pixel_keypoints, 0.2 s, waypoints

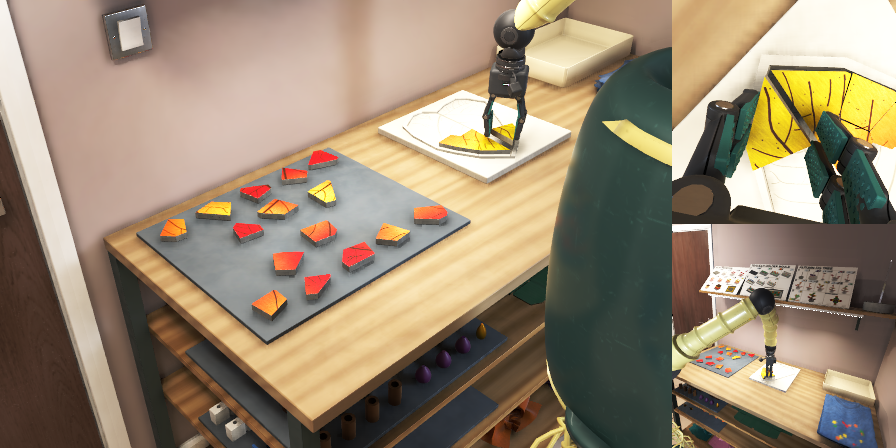R 387 -223 1717, 3 83 56, -95 -15 26, 54. Base. Camera 855, -3 -83 -56

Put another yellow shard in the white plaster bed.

R670284501679358502651354501 B500500500
